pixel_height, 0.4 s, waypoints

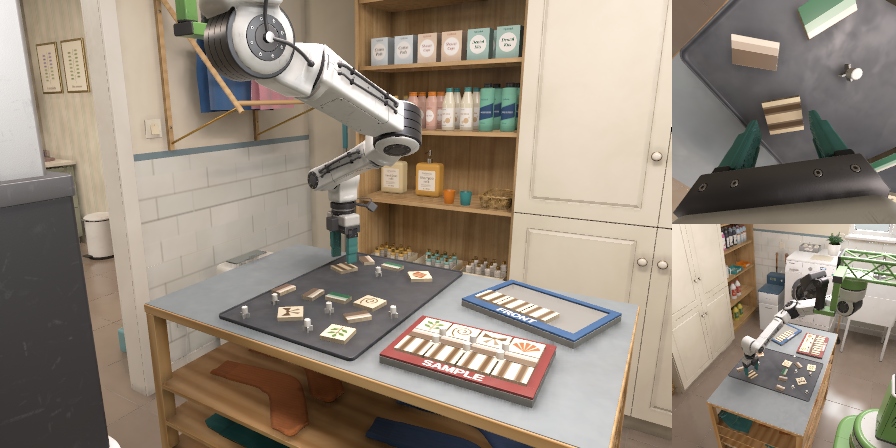R 14 425 1337, 0 100 -1, 53 -1 -85, 67. Base. Camera 472, 0 24 97, 100 2 0

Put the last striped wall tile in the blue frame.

R343262023502501500500 B500500500
